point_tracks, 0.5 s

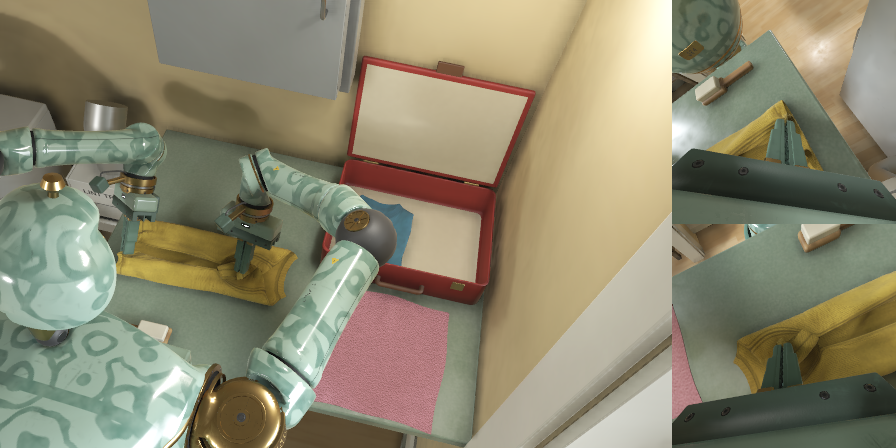R -186 82 1228, -24 84 49, -92 -36 16, 2. L -420 47 1254, -23 94 24, -61 -33 72, 2. Base. Camera 1114, 8 -57 -81
0: (251.4, 213.2, 1.168)
1: (245.8, 266.6, 1.226)
2: (236.0, 262.5, 1.229)
10: (135.5, 189.2, 1.224)
11: (124.6, 244.2, 1.261)
12: (128.6, 248.2, 1.246)
base: (0.000, 0.000, 0.000)

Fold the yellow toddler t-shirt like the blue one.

0: (254.3, 210.1, 1.187)
1: (248.4, 262.6, 1.245)
2: (239.5, 258.9, 1.248)
10: (136.9, 188.2, 1.230)
11: (126.1, 243.0, 1.267)
12: (130.1, 246.9, 1.251)
